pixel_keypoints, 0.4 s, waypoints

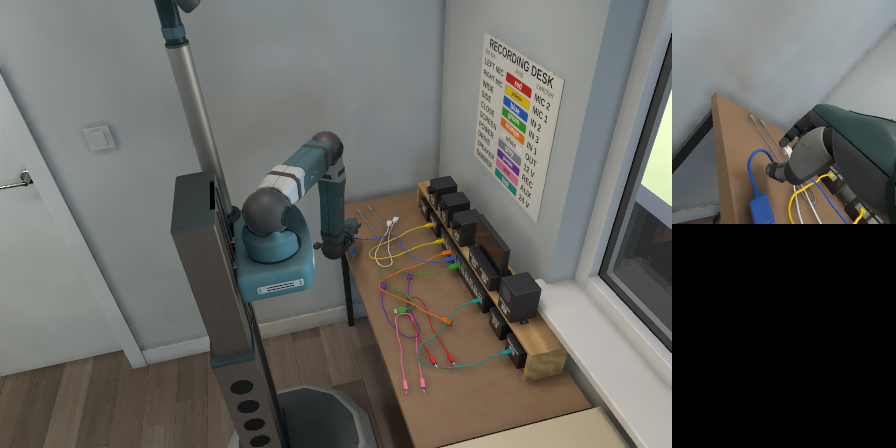R 69 40 1868, 28 33 90, 30 -92 24, 17, tips 15 24 124, 15 69 125, 7 44 74. Base. Camera 1219, -9 -79 -60

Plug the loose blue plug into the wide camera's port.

R513505487515520493519511490t500500500i500500500m500500500 B500500500
